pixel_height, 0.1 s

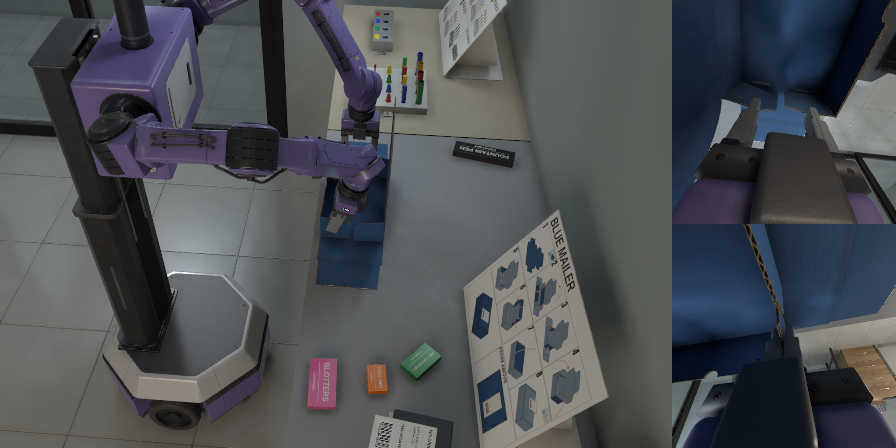R 12 1129 1114, -31 95 3, -9 0 -100, 6. L 79 1095 1349, 0 100 0, -99 0 10, 65. Base. Camera 1175, 1 71 70, 100 -2 0

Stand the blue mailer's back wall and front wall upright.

R332225042500500500494 L358153075500499500501 B500500500
